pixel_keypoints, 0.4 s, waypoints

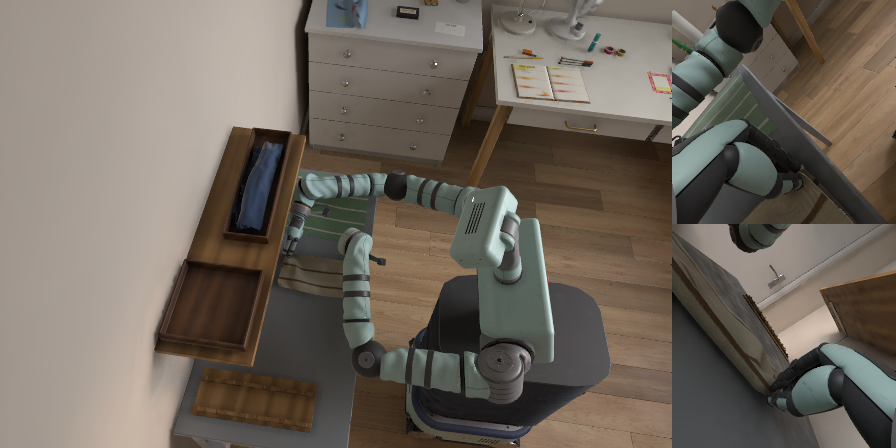R -142 86 1490, -32 83 45, -15 43 -89, 0, tips 14 36 105, 18 47 105, 4 43 107. L 63 114 1482, -6 71 70, -12 69 -71, 0, tips 13 -29 105, 19 -41 105, 3 -43 106. Base. Camera 2111, 4 -55 -83

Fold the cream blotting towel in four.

R463491500454537506450547494t498485500i500510501m499514499 L524514500520563494520548505t500508499i499482501m501485499 B500500500
